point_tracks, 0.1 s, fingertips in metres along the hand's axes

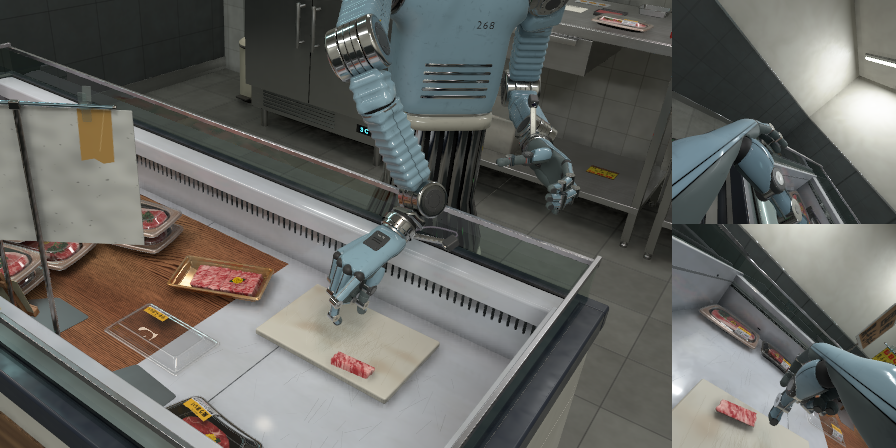R 25 155 1211, -18 87 46, -69 23 -69, 21, tips 17 58 128, 16 120 127, 6 70 81, -9 63 72, -20 61 63. L 362 -90 1293, -86 24 -45, -51 -48 71, 108, tips 16 -23 126, 25 -155 127, 7 -155 127, -11 -156 122, -28 -156 103. Camera 865, 6 -86 -50
0: (362.6, 253.2, 1.156)
1: (357.0, 307.2, 1.225)
2: (341.5, 314.4, 1.197)
3 thumb: (0.017, 0.058, 0.128)
4 index: (0.016, 0.120, 0.127)
5 middle: (0.006, 0.070, 0.081)
6 ring: (-0.009, 0.063, 0.072)
7 little: (-0.020, 0.061, 0.063)
10: (571.5, 162.5, 1.348)
11: (503.6, 161.4, 1.339)
12: (551.9, 190.6, 1.248)
13 thumb: (0.016, -0.023, 0.126)
14 index: (0.025, -0.155, 0.127)
15 middle: (0.007, -0.155, 0.127)
16 ring: (-0.011, -0.156, 0.122)
17 little: (-0.028, -0.156, 0.103)

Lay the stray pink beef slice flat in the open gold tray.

0: (366.3, 275.6, 1.152)
1: (358.8, 326.0, 1.226)
2: (344.9, 334.9, 1.198)
3 thumb: (0.017, 0.059, 0.128)
5 middle: (0.007, 0.069, 0.081)
6 ring: (-0.010, 0.063, 0.072)
7 little: (-0.020, 0.061, 0.062)
10: (571.4, 162.4, 1.348)
11: (503.5, 161.2, 1.339)
12: (551.8, 190.4, 1.248)
